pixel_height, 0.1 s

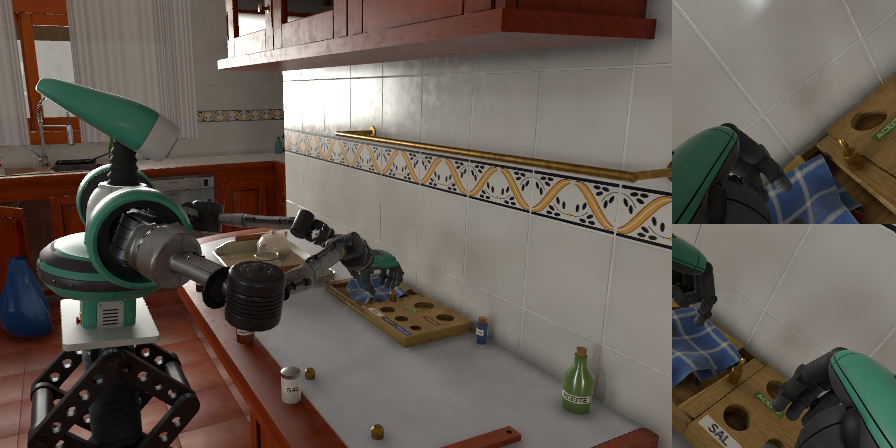R 101 471 1309, 12 93 36, 69 -34 64, 28, tips 15 25 124, 21 68 126, 4 69 125, -13 69 122, -28 70 109. L 77 500 1498, 38 93 -3, -91 36 -19, 13, tips 15 -26 125, 15 -66 125, 6 -43 74, -10 -40 66, -21 -39 60. Base. Camera 591, 0 23 97, 100 1 0

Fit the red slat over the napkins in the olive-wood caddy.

R377285120500500500501t500500500i500500500r500499500l500500500 L362270094501498499501t500500500i500500500m500500500r500500500l500500500 B500500500
